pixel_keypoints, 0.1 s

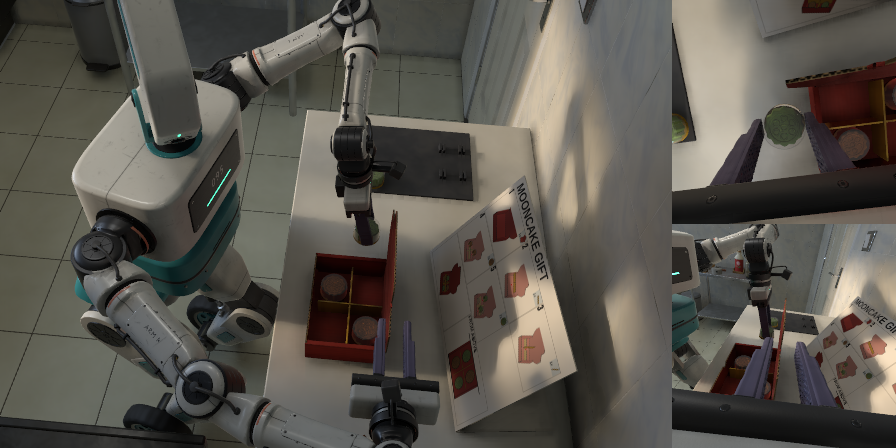R 96 173 1111, 7 -60 79, 100 9 -2, 30. L 68 8 1455, 16 60 78, -8 80 -60, 56. Base. Camera 1256, 4 -61 -79

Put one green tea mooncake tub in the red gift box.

R556742500 L524484475531557477533517475 B500500500
